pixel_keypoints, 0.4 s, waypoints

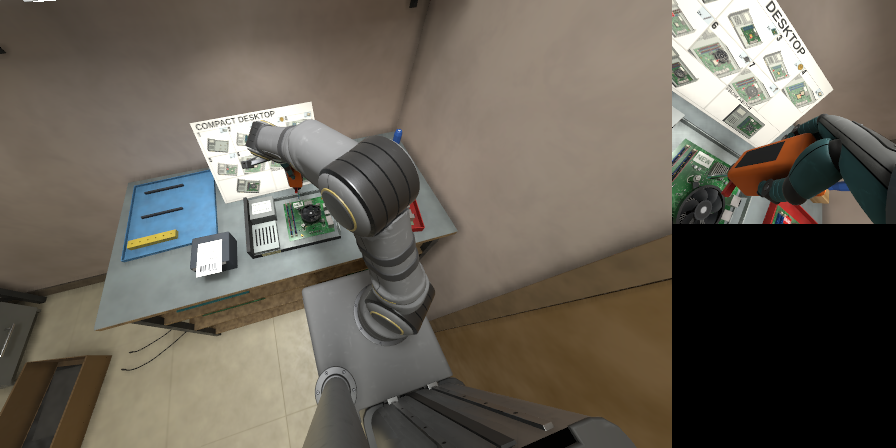R -128 -166 680, 17 51 84, 0 -85 52, 37, tips 13 13 105, 18 62 106, 3 63 106. Base. Camera 744, 0 -50 -86

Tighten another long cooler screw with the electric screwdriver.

R438374503453430508455416496t501521495i499486496m500492498
